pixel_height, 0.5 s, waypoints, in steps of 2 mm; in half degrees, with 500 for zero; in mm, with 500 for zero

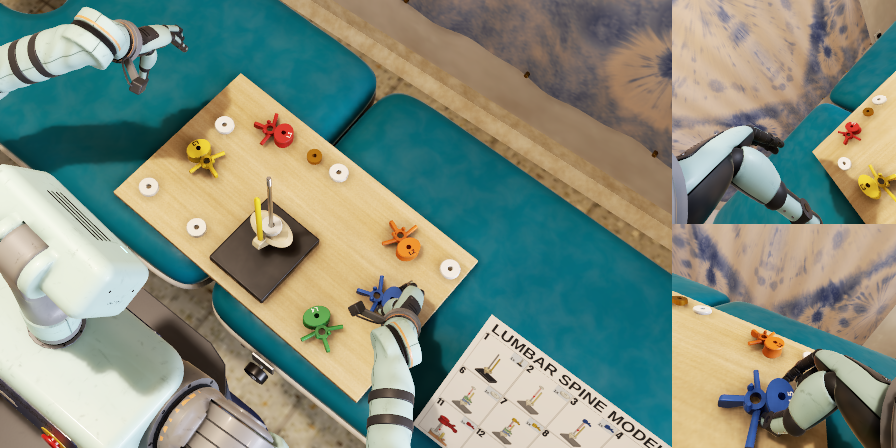R 171 1584 516, -29 90 32, 73 0 68, 25, tips 12 13 104, 12 65 105, 5 37 56. L -230 1332 833, 0 100 0, -62 0 -78, 81, tips 13 10 103, 18 -89 104, 3 -89 105. Camera 2339, 4 92 38, 100 -4 0

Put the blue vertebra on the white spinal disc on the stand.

R394289402500500500484t501511498i501488498m500501497 L161064504500500500500
